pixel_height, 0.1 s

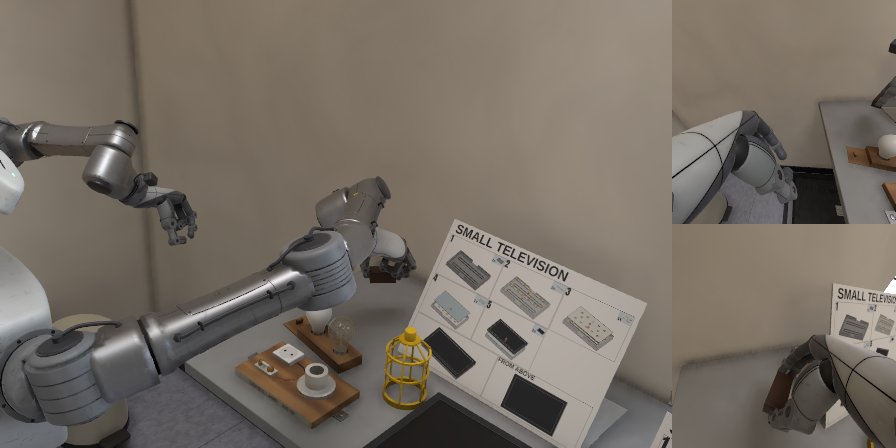R 136 883 1477, -2 93 36, 100 0 6, 50, tips 13 17 134, 26 83 135, 7 83 135, -11 46 61. L -282 822 1479, 42 89 -18, -35 -3 -94, 5, tips 17 -35 122, 19 -66 124, 7 -47 80, -11 -43 71. Camera 1010, 2 46 89, 100 -4 0

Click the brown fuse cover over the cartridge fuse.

R364274138498517500485t502529493i499485497m499485496r500500500 L186238188500500500499t500499500i500500500m500500500r500499500
